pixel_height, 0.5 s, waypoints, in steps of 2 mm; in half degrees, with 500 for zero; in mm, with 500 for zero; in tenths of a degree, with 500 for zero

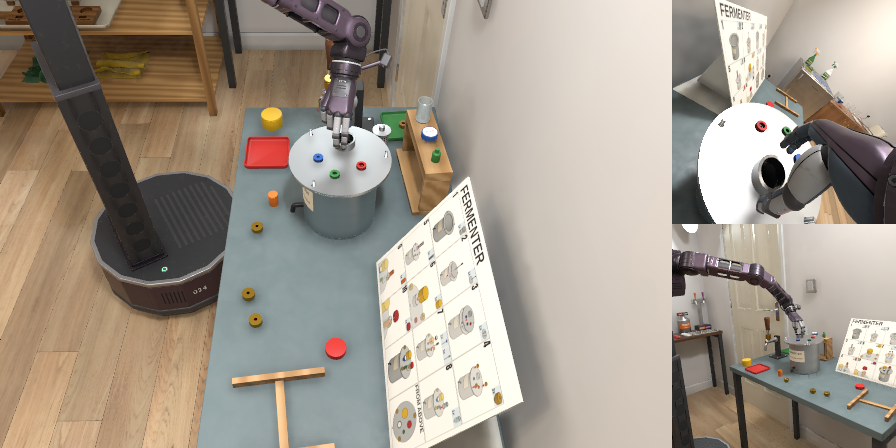R 24 767 900, 0 100 -6, -23 -6 -97, 62, tips 13 1 104, 19 76 106, 6 76 106, -8 34 55, -18 33 49. Base. Camera 1722, 1 76 65, 100 -1 0

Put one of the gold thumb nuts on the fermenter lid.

R344124489499500500499t500502500i501500500m500500500r500500501l500500501 B500500500
